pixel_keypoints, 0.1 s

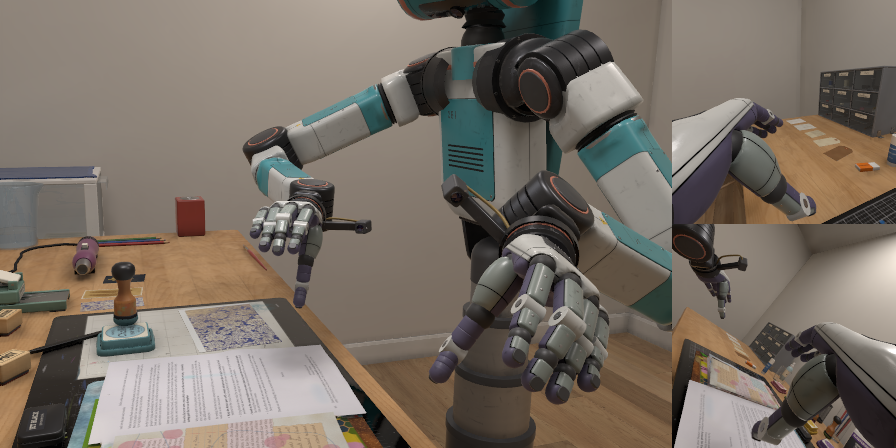R -51 60 764, -10 79 -60, -7 -61 -79, 93, tips 15 -10 122, 21 103 119, 4 105 123, -12 106 120, -28 101 98. L 99 96 429, -60 71 -37, -27 25 93, 93, tips 15 10 122, 21 -103 119, 4 -105 123, -13 -106 119, -28 -102 98. Camera 332, 1 -98 -18

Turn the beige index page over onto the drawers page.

done
